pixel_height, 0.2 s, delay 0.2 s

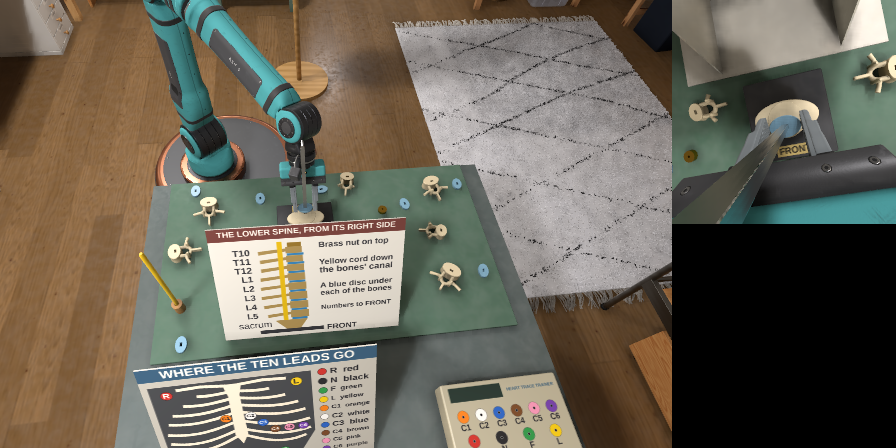R -47 872 605, 6 90 -43, -99 1 -12, 40. Base. Camera 989, 3 84 53, 100 -4 0

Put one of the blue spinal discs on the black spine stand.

R304209099500500500496 B500500500
